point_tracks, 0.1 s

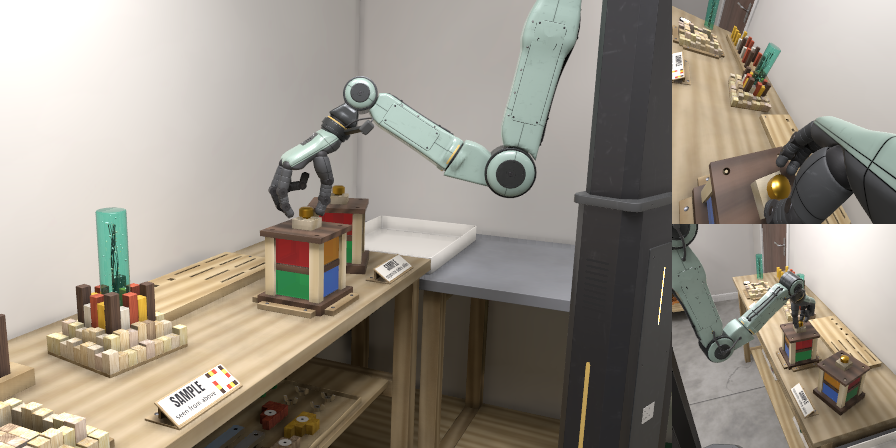R -67 -33 1488, -1 98 22, -98 4 -22, 46, tips 20 23 149, 31 88 150, 8 88 150, -13 48 79. Base. Camera 467, 1 -98 -21
0: (302.8, 149.5, 1.462)
1: (318.4, 206.5, 1.495)
2: (287.2, 207.6, 1.481)
3: (0.020, 0.023, 0.149)
4: (0.031, 0.088, 0.150)
5: (0.008, 0.088, 0.150)
6: (-0.013, 0.048, 0.079)
base: (0.000, 0.000, 0.000)

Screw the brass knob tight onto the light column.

0: (303.3, 150.0, 1.461)
1: (316.7, 206.4, 1.503)
2: (289.3, 209.1, 1.470)
3: (0.019, 0.024, 0.149)
4: (0.030, 0.088, 0.150)
5: (0.008, 0.089, 0.150)
6: (-0.013, 0.049, 0.079)
